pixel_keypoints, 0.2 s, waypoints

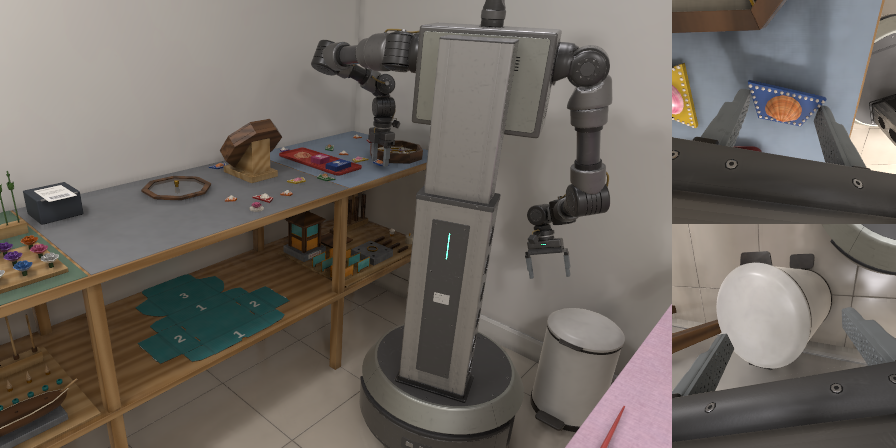R 740 174 1866, 14 99 0, -83 11 55, 110. L 171 -248 2092, -3 92 40, 52 36 -78, 66. Base. Camera 1423, 3 -91 -40

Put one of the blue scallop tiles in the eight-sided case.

R706522500 L546347502550396505537389499 B500500500
